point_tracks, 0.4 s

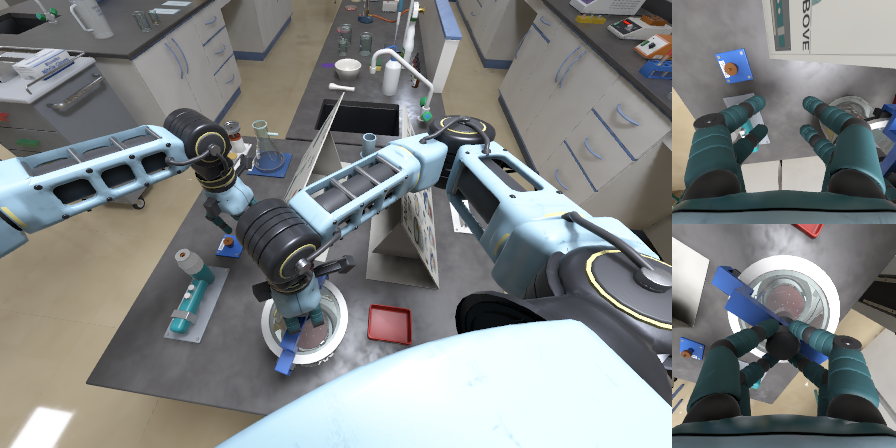R -61 144 444, -1 58 82, 33 77 -54, 9, tips 20 -12 128, 19 13 129, -19 10 128, -19 -11 129. L -201 3 547, 0 58 81, 95 25 -18, 38, tips 18 27 131, 19 -27 131, -19 -27 131, -19 27 131. Base. Camera 1543, 0 -58 -81
0: (291.1, 277.6, 0.346)
1: (298.2, 297.3, 0.452)
2: (302.5, 312.8, 0.436)
3: (0.020, -0.012, 0.128)
4: (0.019, 0.013, 0.129)
5: (-0.019, 0.010, 0.128)
6: (-0.019, -0.011, 0.129)
10: (222.0, 185.7, 0.450)
11: (254.1, 228.0, 0.542)
12: (230.6, 221.2, 0.553)
13: (0.018, 0.027, 0.131)
14: (0.019, -0.027, 0.131)
15: (-0.019, -0.027, 0.131)
16: (-0.019, 0.027, 0.131)
base: (0.000, 0.000, 0.000)

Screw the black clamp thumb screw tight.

0: (290.6, 276.3, 0.347)
1: (296.8, 291.6, 0.457)
2: (303.3, 316.9, 0.432)
3: (0.020, -0.024, 0.130)
4: (0.019, 0.024, 0.130)
5: (-0.019, 0.023, 0.130)
6: (-0.019, -0.024, 0.130)
10: (222.0, 185.4, 0.450)
11: (254.0, 227.7, 0.543)
12: (230.5, 220.9, 0.553)
16: (-0.019, 0.028, 0.131)
